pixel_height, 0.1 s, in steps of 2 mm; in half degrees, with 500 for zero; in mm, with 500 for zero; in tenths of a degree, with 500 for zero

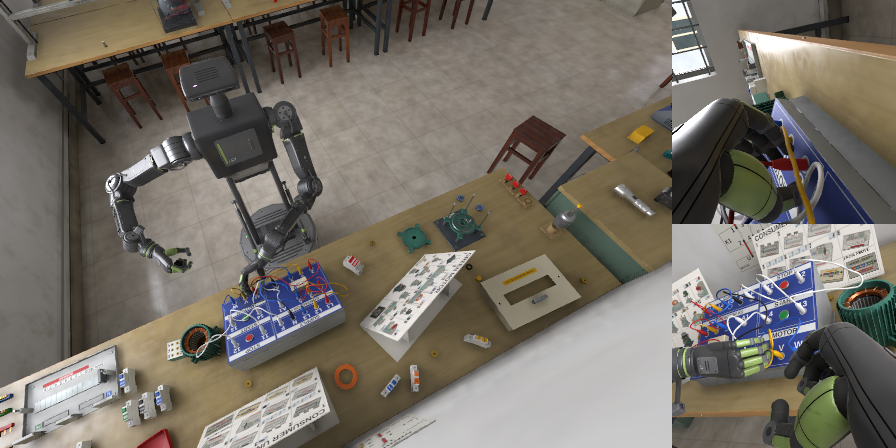R -593 1049 481, 86 44 28, 32 -3 -95, 12, tips 17 28 106, 17 66 108, 6 43 74, -10 40 66, -22 40 60. L -371 1158 390, 7 54 -84, 100 -5 5, 27, tips 15 -26 124, 21 -68 125, 4 -67 125, -13 -67 122, -28 -69 109. Base. Camera 2018, -4 86 51, 100 4 0

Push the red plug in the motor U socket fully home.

R192258485500500500499t500500500i500500499m500500500r500500500l500500500 L253286435500500500501t500499500i500499500m500500500r500500500l500500500 B500500500
